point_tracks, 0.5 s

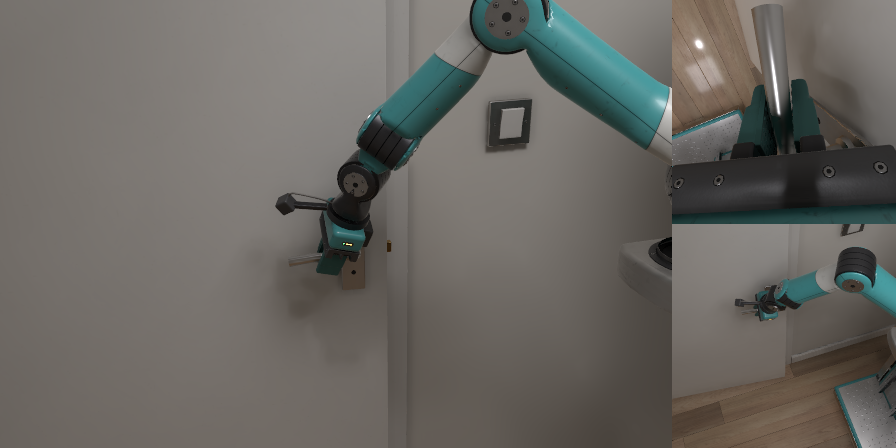R -14 65 1165, -30 74 60, -12 -65 75, 16. Camera 1489, -3 -93 -36
0: (349.3, 207.4, 1.093)
1: (328.2, 268.6, 1.151)
2: (325.8, 253.9, 1.178)

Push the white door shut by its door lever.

0: (347.0, 194.7, 1.154)
1: (325.1, 251.0, 1.214)
2: (322.9, 243.4, 1.229)
